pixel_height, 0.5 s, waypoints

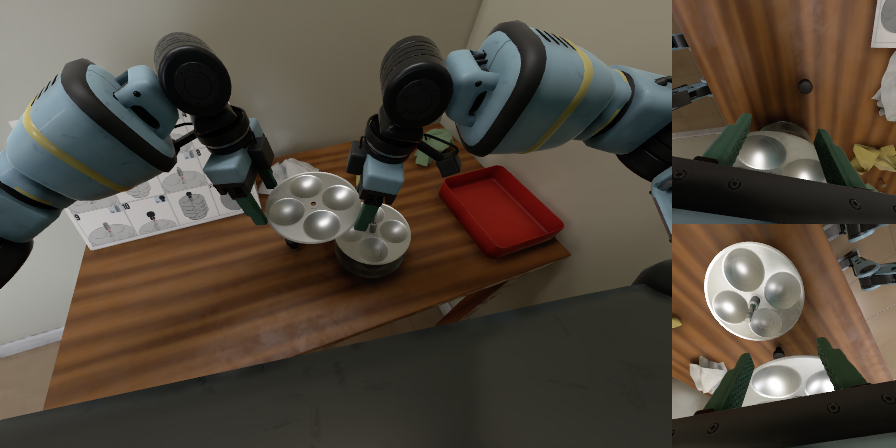R 45 341 293, -18 98 2, -9 1 -100, 72. L -123 341 305, 18 98 -1, 7 0 100, 72. Base. Camera 564, 0 80 60, 100 0 0

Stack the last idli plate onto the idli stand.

R362204224500501504498 L277198224500503497498 B500500500
